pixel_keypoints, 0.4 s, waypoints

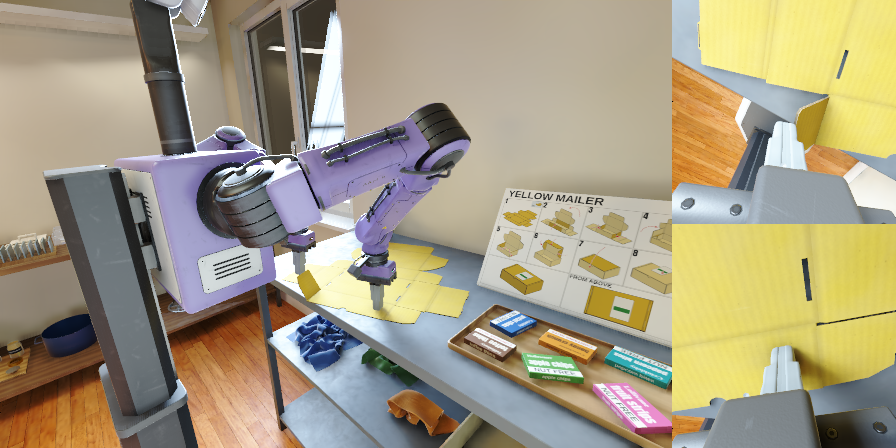R 113 215 870, 9 96 27, 85 7 -52, 0. L -109 138 983, 3 95 31, 86 14 -50, 0. Base. Camera 469, -8 -96 -27

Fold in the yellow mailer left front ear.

R538559502537619502544622502 L479514467485572465479570466 B500500500
